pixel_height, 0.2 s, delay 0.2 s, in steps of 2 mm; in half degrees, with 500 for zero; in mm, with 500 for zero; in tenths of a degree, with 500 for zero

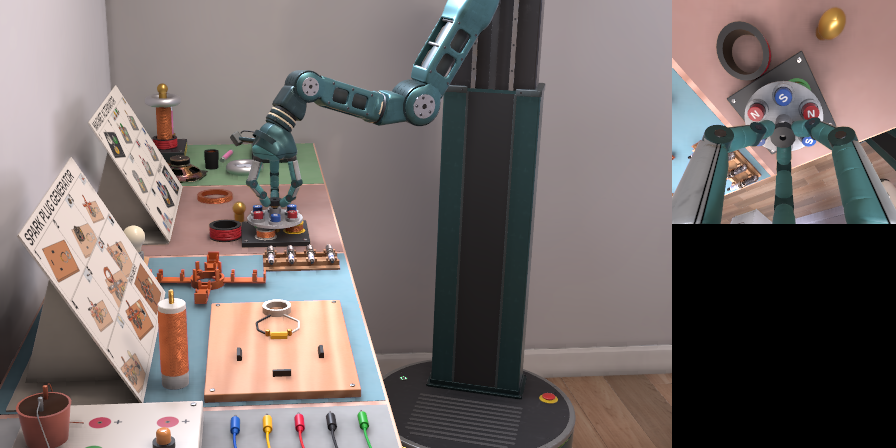R -122 589 1936, 0 100 -1, 82 1 57, 22, tips 0 -21 150, 16 9 151, -16 9 151. Base. Camera 1470, 0 31 95, 100 -1 0

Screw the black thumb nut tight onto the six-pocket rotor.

R273198441502499500493t500500500i500500500m500500499 B500500500
